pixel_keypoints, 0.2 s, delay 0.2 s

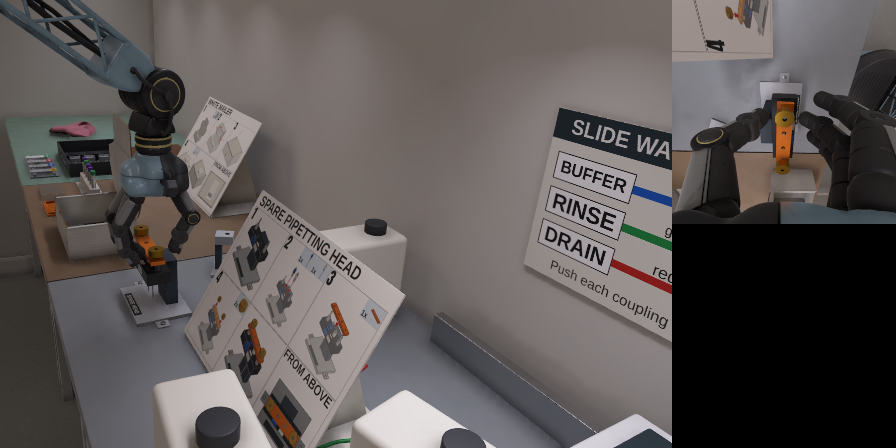R -328 37 1019, -9 93 37, -86 11 -50, 40, tips 0 -33 176, 30 47 178, 0 31 178, -30 47 178. Camera 592, 8 -93 -37

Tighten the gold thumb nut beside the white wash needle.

R319436501332527496310530506t500512500i500500500m500487498r500501500
